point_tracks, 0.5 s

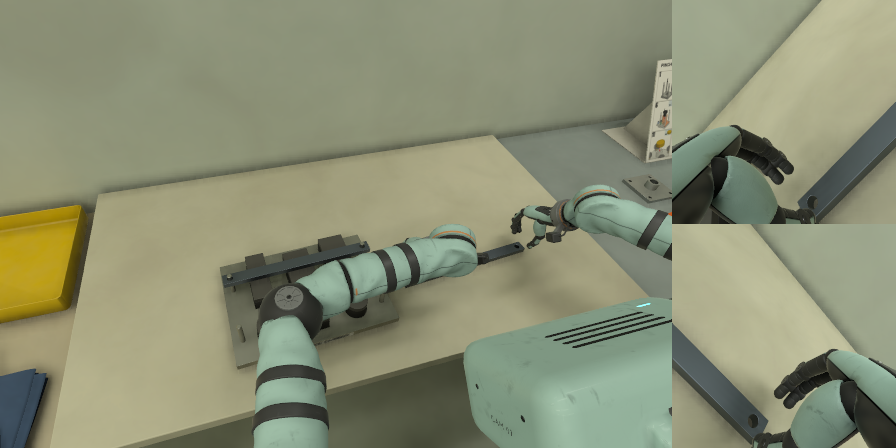R 439 30 924, -3 69 72, -35 -69 64, 35, tips 13 15 104, 18 63 105, 3 63 105. L 166 97 848, -3 69 72, 35 69 -64, 35, tips 13 -15 104, 18 -63 105, 3 -64 105. Base. Camera 1583, 3 -69 -72
0: (543.5, 198.3, 0.837)
1: (530.2, 244.4, 0.906)
2: (514.8, 227.7, 0.941)
3: (0.013, 0.015, 0.104)
4: (0.018, 0.063, 0.105)
5: (0.003, 0.063, 0.105)
10: (422.9, 230.2, 0.761)
11: (418.6, 277.9, 0.830)
12: (406.3, 258.3, 0.866)
13: (0.013, -0.015, 0.104)
14: (0.018, -0.063, 0.105)
15: (0.003, -0.064, 0.105)
base: (0.000, 0.000, 0.000)

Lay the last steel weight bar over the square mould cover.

0: (543.4, 198.2, 0.836)
1: (530.2, 244.4, 0.906)
2: (514.7, 227.6, 0.941)
4: (0.018, 0.062, 0.105)
5: (0.003, 0.062, 0.105)
10: (421.5, 230.4, 0.763)
11: (417.3, 277.9, 0.832)
12: (405.1, 258.4, 0.868)
